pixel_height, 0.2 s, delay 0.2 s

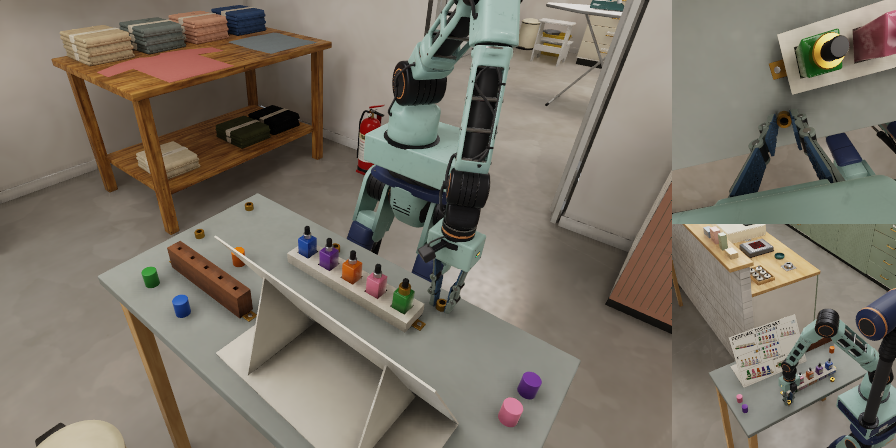R 246 675 671, 1 100 0, -77 1 64, 23. Base. Camera 701, 1 58 81, 100 -2 0

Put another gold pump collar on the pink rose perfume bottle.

R439285058500500500489
